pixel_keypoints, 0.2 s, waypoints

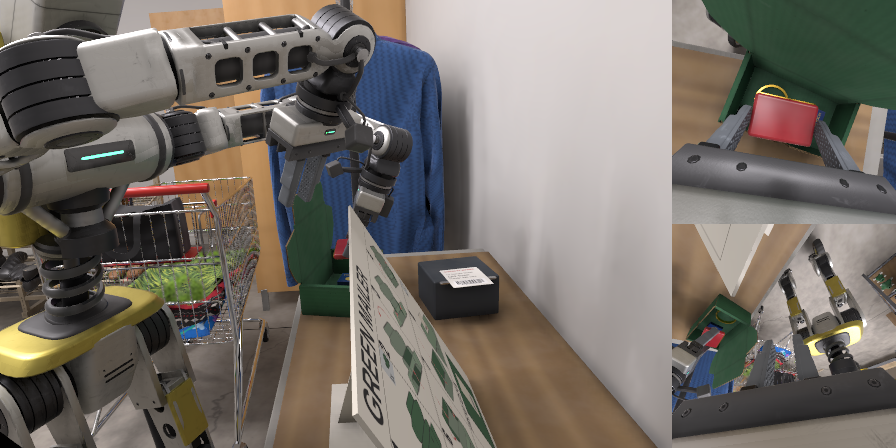R -53 -41 658, -28 78 55, -69 24 -69, 24. L 29 36 959, -34 87 35, 9 -34 94, 81. Base. Camera 423, -7 -96 -27

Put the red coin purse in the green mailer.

R483333500 L532455499513523497503547503
